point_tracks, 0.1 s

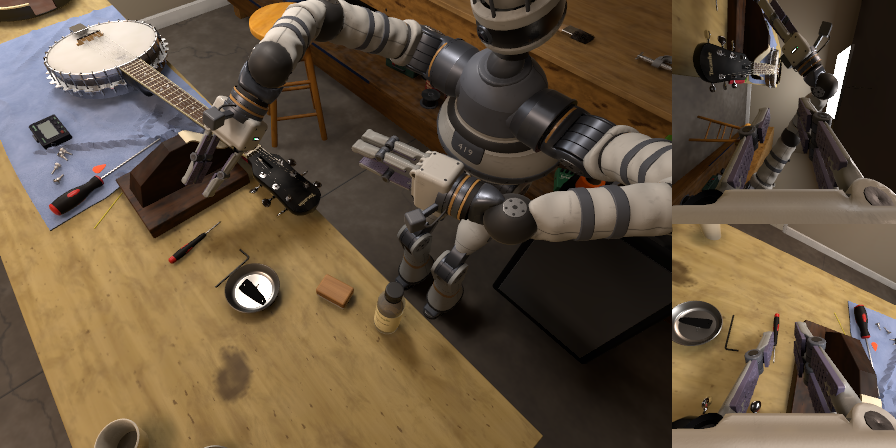R -233 -76 696, -57 76 33, -77 -63 12, 26. L 55 -111 630, -78 -45 43, -14 -54 -83, 36. Camera 670, 0 -58 -81
0: (235.8, 123.0, 0.657)
1: (212.5, 188.1, 0.694)
2: (193.4, 172.1, 0.699)
10: (436.5, 184.5, 0.579)
11: (368.3, 141.2, 0.607)
12: (370.6, 165.4, 0.653)

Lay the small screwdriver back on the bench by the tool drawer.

0: (244.1, 96.4, 0.644)
1: (227.0, 165.7, 0.688)
2: (207.1, 151.5, 0.694)
10: (436.4, 184.5, 0.579)
11: (368.2, 141.3, 0.607)
12: (370.4, 165.4, 0.653)
